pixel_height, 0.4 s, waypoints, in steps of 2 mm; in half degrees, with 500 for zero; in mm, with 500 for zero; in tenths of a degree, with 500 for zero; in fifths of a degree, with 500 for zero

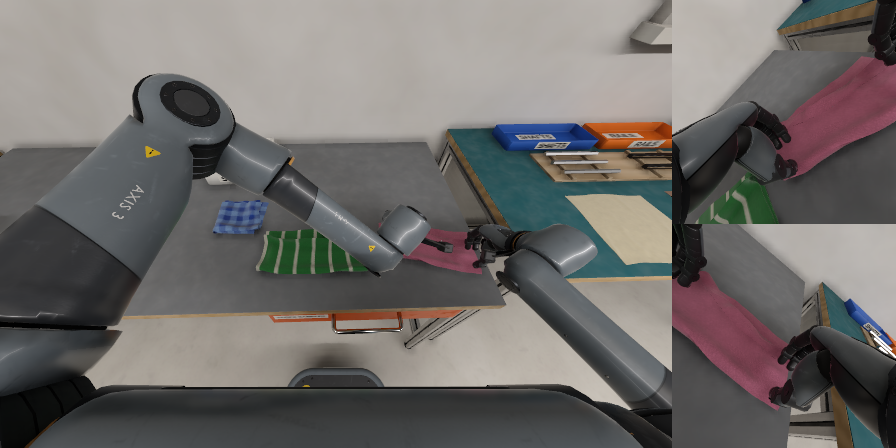R 367 516 301, 0 100 0, 13 0 99, 37, tips 17 20 124, 26 73 124, 6 74 124, -15 74 121. L 162 517 344, 0 100 1, -21 1 -98, 27, tips 17 -25 123, 26 -69 125, 6 -68 124, -14 -68 121. Base. Head 0 52. Camera 1361, 0 79 62, 100 0 0

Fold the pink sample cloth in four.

R473254421500500500501t500500500i500500500m500500500r500500500 L394240421500501500501t500500500i500500500m500500500r499500500 B500500500 E500500
